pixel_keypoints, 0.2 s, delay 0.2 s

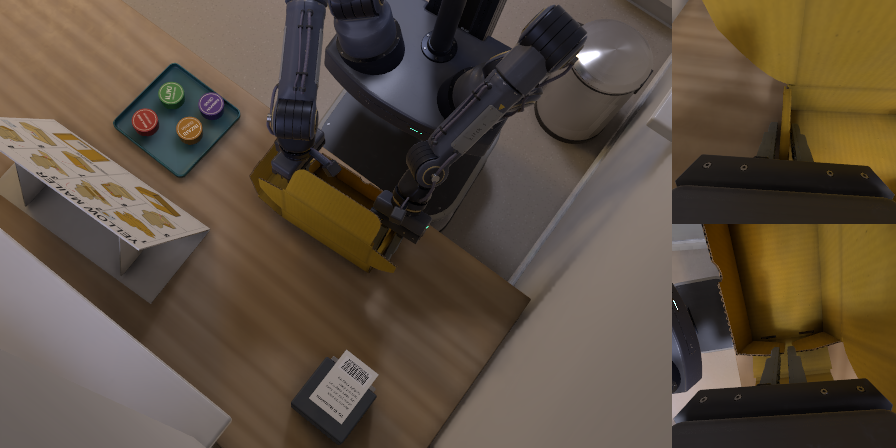R -71 -102 1550, 0 36 93, -59 75 -29, 10. L 92 59 1559, -36 77 53, -83 -52 19, 18. Base. Camera 1513, 5 -32 -95

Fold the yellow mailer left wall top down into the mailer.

R449333473471380471444405465 L565473506532534503545548504 B500501501
